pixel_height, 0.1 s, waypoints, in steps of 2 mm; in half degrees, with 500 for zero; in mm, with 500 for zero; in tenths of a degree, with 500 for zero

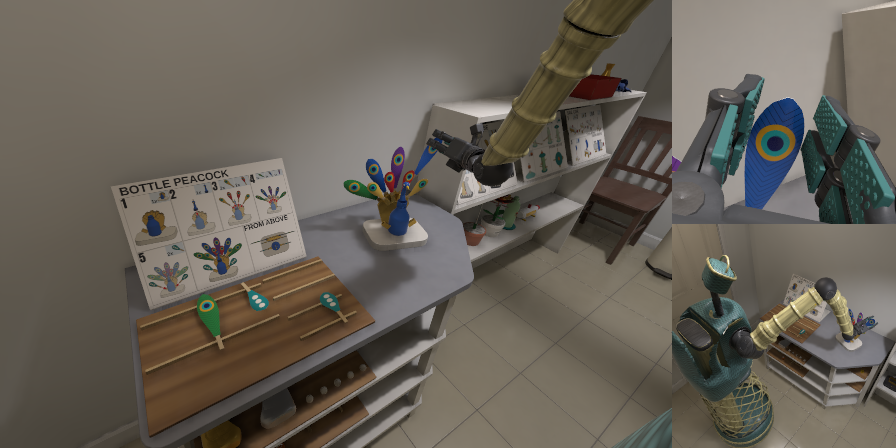R 334 286 929, -26 4 96, 85 48 21, 43. Base. Camera 1376, 2 54 84, 100 -4 0

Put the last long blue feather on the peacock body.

R436147536499500501491 B500500500
